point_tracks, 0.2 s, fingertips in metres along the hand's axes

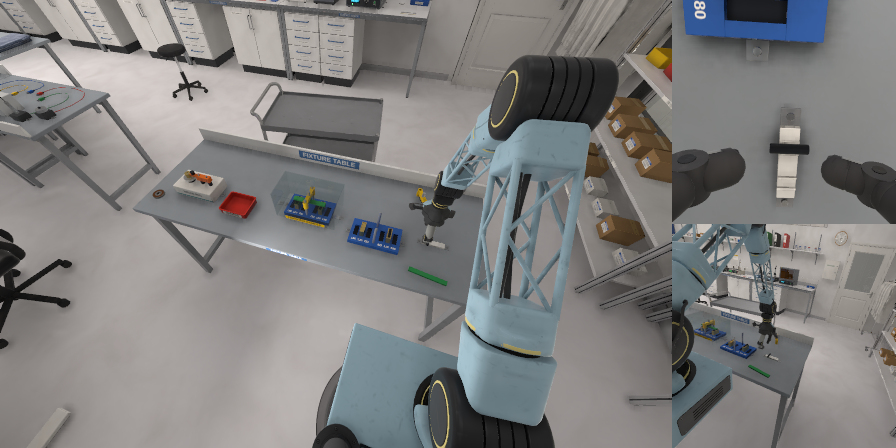R 382 28 1050, 2 57 82, 30 -79 54, 53, tips 0 -39 162, 30 124 157, 0 37 164, -30 125 157. Base. Camera 963, 0 -59 -81
0: (433.9, 212.5, 0.951)
1: (424.2, 236.6, 1.030)
2: (425.9, 222.9, 1.069)
3 thumb: (0.000, -0.039, 0.162)
4 index: (0.030, 0.124, 0.157)
5 middle: (0.000, 0.037, 0.164)
6 ring: (-0.030, 0.125, 0.157)
base: (0.000, 0.000, 0.000)

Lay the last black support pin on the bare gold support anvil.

0: (439.7, 218.1, 0.972)
1: (429.6, 241.2, 1.051)
2: (431.2, 227.4, 1.090)
